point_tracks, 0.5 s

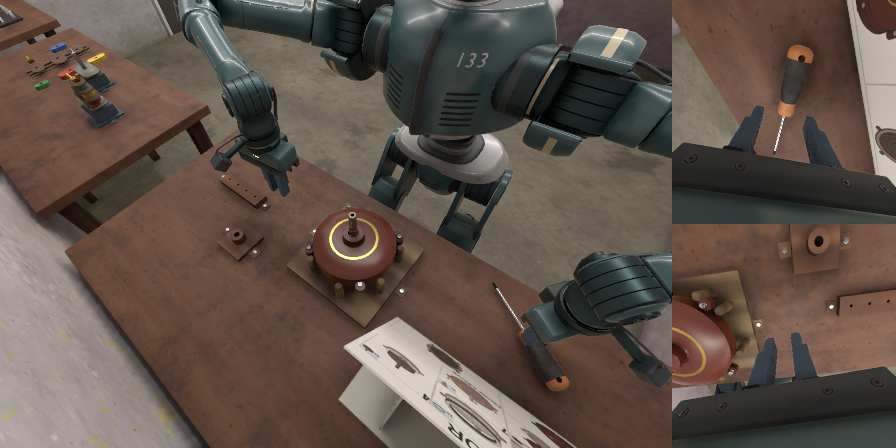R -120 -78 648, 8 57 82, -82 -43 38, 20. L 348 178 509, 19 52 83, -95 32 2, 50. Base. Camera 623, -8 -57 -82
0: (262.4, 141.5, 0.550)
1: (285.3, 189.7, 0.641)
2: (271.1, 182.5, 0.656)
10: (579.8, 310.4, 0.409)
11: (525.2, 337.6, 0.510)
12: (566.0, 324.4, 0.508)
base: (0.000, 0.000, 0.000)

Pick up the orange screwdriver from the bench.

0: (262.4, 141.5, 0.550)
1: (285.3, 189.7, 0.641)
2: (271.1, 182.6, 0.656)
10: (572.3, 325.0, 0.430)
11: (521.2, 348.3, 0.530)
12: (560.4, 335.7, 0.529)
